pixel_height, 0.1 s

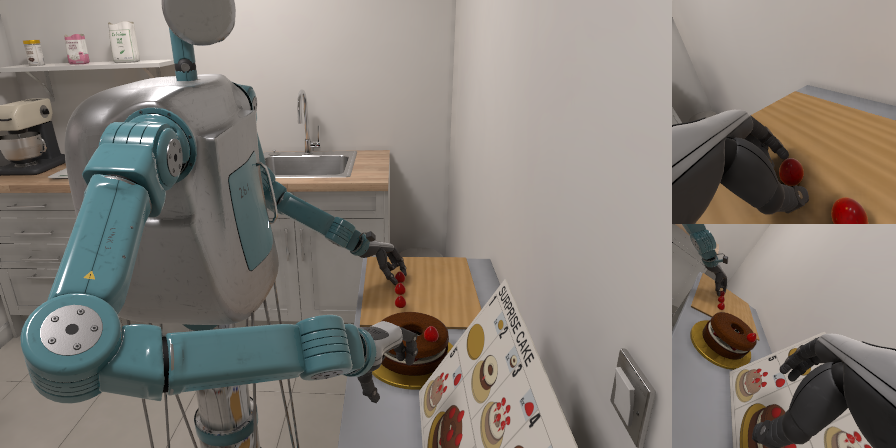R 64 529 683, 22 94 25, 61 -34 71, 68, tips 15 5 124, 21 89 125, 4 89 125. L 153 692 1339, 49 81 -32, -55 0 -83, 26, tips 15 -19 124, 15 -75 125, 6 -44 74. Base. Camera 716, -1 37 93, 100 4 0

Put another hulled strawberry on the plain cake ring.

R388374187500500500501t500500500i500500500m500500500 L398275024500500500491t500494500i499505500m500500499
